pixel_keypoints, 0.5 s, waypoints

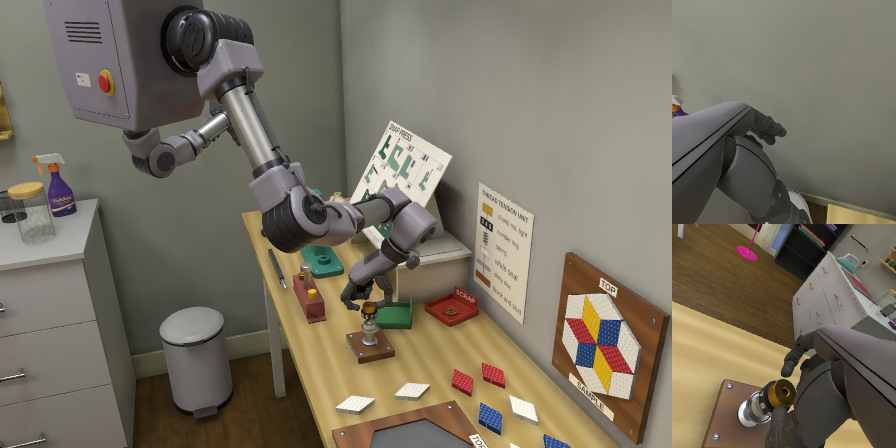R 70 188 1264, 4 92 39, -100 1 8, 20, tips 15 22 108, 23 71 110, 5 44 74, -11 40 66, -27 37 59. L -363 -280 1897, 24 71 66, 78 26 -56, 96, tips 15 12 123, 26 -105 124, 5 -106 125, -16 -106 122, -40 -102 103. Camera 779, -4 -92 -40

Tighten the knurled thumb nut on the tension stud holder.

R529553501538625501524625501t500504500i499495500m500500500r500500500l500500499 L377327500
